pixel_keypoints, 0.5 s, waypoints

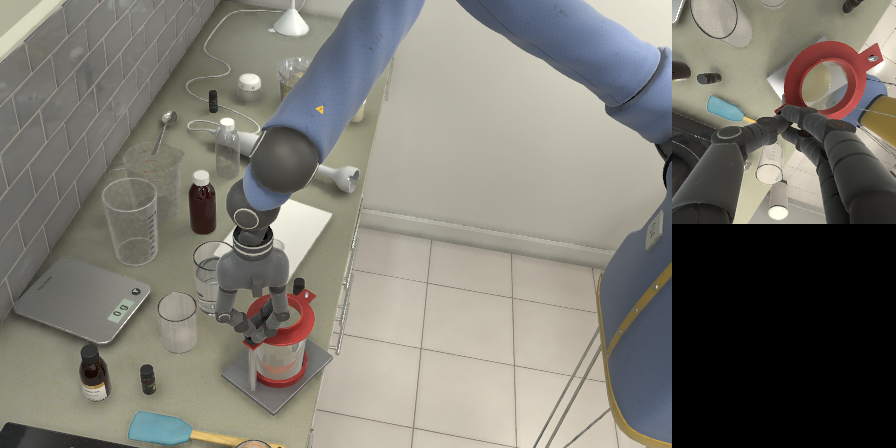R -138 169 1202, -8 75 65, 97 -9 23, 0, tips 0 -6 175, 15 6 177, -15 7 177. Base. Camera 2022, 8 -75 -66

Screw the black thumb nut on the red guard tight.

R417576505413647511421657499t500504499i500497499m500496499 B500500500
